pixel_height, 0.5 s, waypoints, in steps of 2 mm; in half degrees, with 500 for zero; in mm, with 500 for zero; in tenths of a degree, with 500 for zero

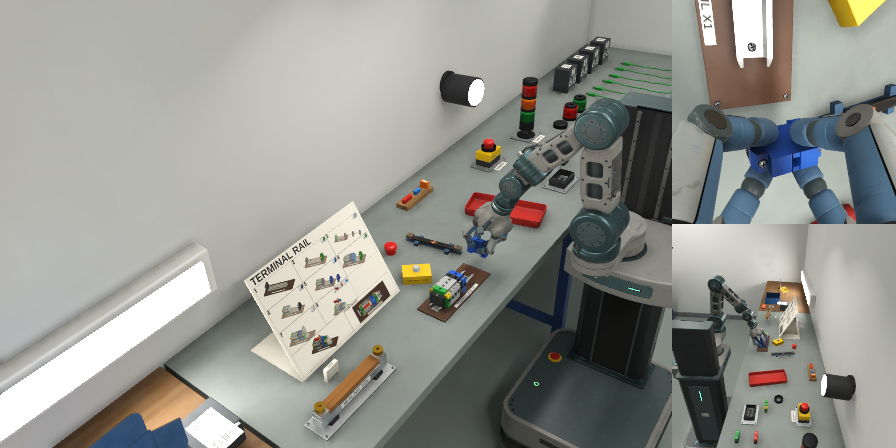R 316 1129 1503, -30 92 25, -5 -28 96, 21, tips 0 -20 156, 20 0 155, 0 20 155, -20 0 156. Base. Camera 2015, -5 56 83, 100 9 0

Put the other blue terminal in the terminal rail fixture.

R475258426500500500486t500518490i473500484m500473484r528500483 B501500500
